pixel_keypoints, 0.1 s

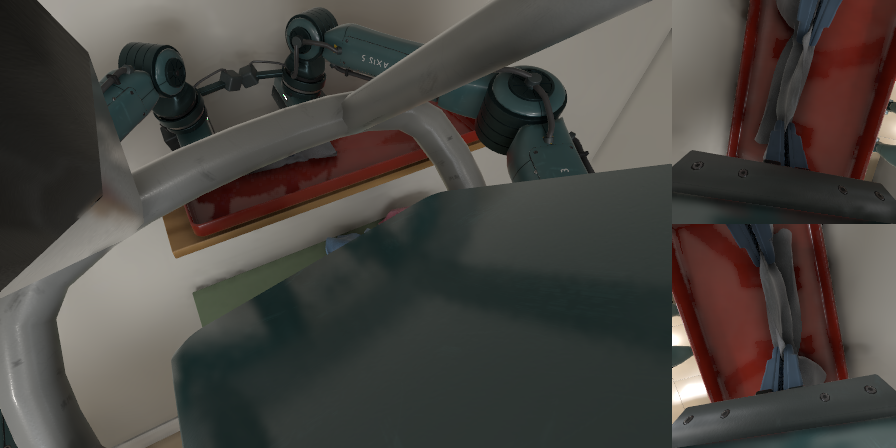R -87 -138 714, -26 64 72, -43 -75 51, 3. L -199 -101 678, 15 44 89, 42 78 -46, 3. Base. Camera 836, -1 -67 -75

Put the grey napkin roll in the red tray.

R462299505451386512447377506 L349342506384413512380401507 B500500500
